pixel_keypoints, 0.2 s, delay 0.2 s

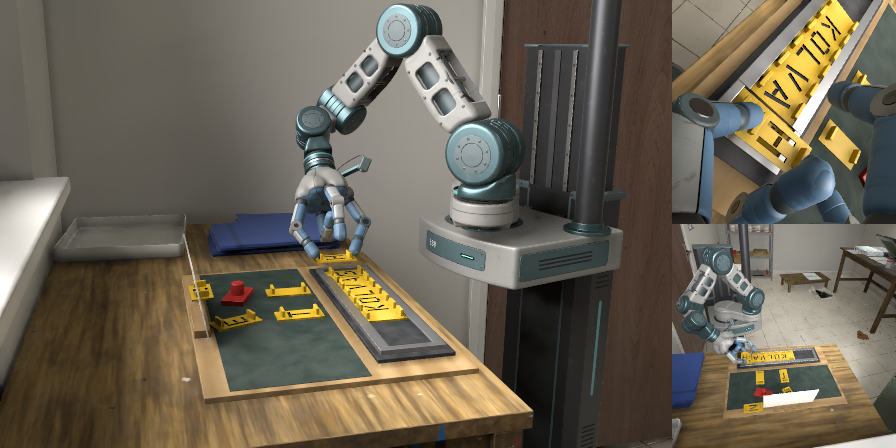R -5 43 1346, 16 88 -45, -97 5 -24, 53, tips 0 -37 158, 62 0 158, 0 35 159, 24 0 98. Camera 425, 1 -97 -24

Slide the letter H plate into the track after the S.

R491453524516534524486538527t500511497i500500500m500483494r500500500
